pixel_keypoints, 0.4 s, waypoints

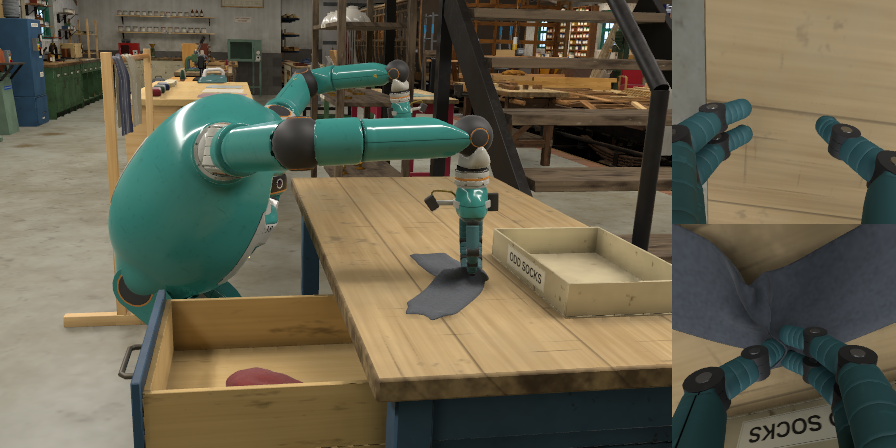R 246 75 1258, 4 97 23, 14 -23 96, 0, tips 0 -8 145, 12 5 146, -12 4 146. L 213 -234 2145, 13 94 32, 21 29 -93, 50, tips 0 34 145, 12 -33 147, -12 -33 146. Base. Camera 1240, 2 -97 -25

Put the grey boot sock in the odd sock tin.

R621351494649444480648442481t500526484i500480489m500479488 L564329500571389498563382502t500500500i500500500m500500501 B500500500
